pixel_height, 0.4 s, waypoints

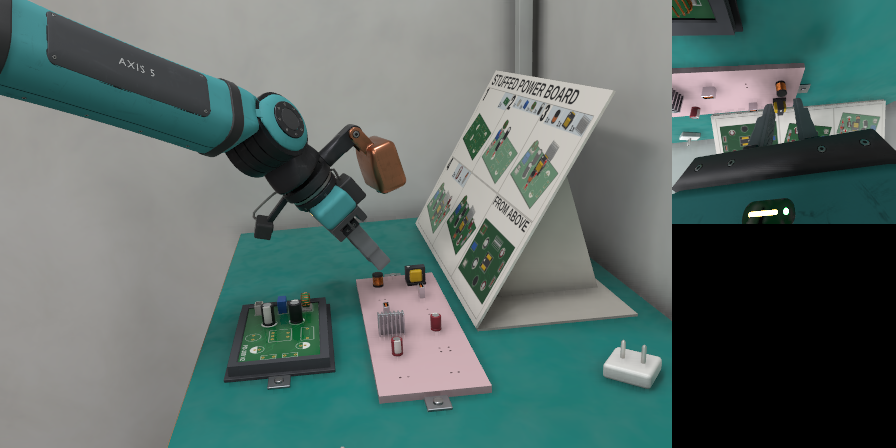R 29 290 786, 56 81 17, -30 0 95, 27. Camera 344, -2 29 96, 100 8 0

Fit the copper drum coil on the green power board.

R374270030
